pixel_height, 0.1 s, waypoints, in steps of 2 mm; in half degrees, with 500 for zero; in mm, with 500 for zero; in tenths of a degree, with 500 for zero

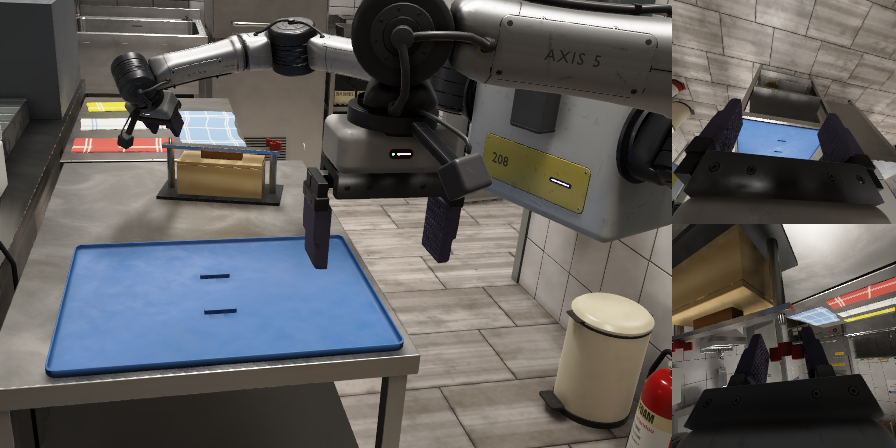R -343 408 1475, 19 71 68, -96 0 27, 43. L 49 236 527, -2 100 1, -96 -1 -26, 94. Base. Camera 1415, 2 39 92, 100 -6 0

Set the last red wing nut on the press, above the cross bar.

R166131496499499501490 L377243589 B500500500
